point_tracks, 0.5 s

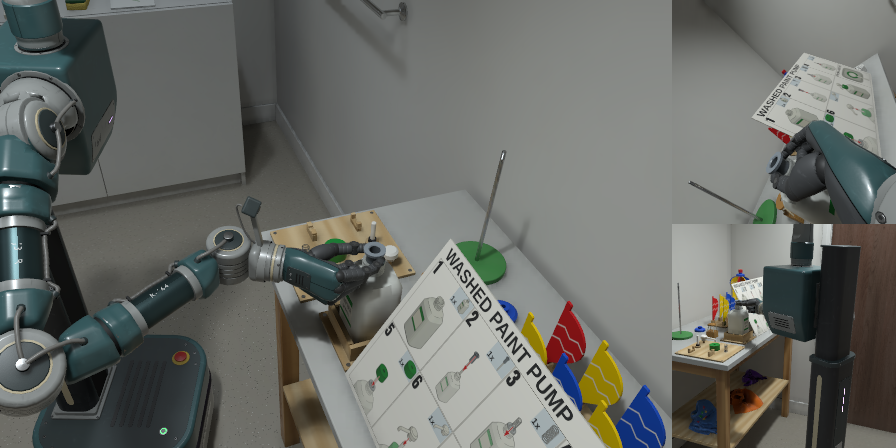R 55 52 936, 86 -23 46, 50 57 -65, 10, tips 16 29 124, 15 64 125, 7 45 63, -10 43 56, -22 42 51. Base. Camera 816, 4 -77 -64
0: (302.7, 276.5, 0.881)
1: (364.7, 250.0, 0.946)
2: (375.0, 261.6, 0.926)
3: (0.016, 0.029, 0.124)
4: (0.015, 0.064, 0.125)
5: (0.007, 0.045, 0.063)
6: (-0.010, 0.043, 0.056)
7: (-0.022, 0.042, 0.051)
base: (0.000, 0.000, 0.000)

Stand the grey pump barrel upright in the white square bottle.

0: (302.7, 277.2, 0.882)
1: (363.9, 249.8, 0.948)
2: (375.8, 263.2, 0.926)
3: (0.016, 0.026, 0.124)
4: (0.015, 0.067, 0.125)
6: (-0.011, 0.044, 0.055)
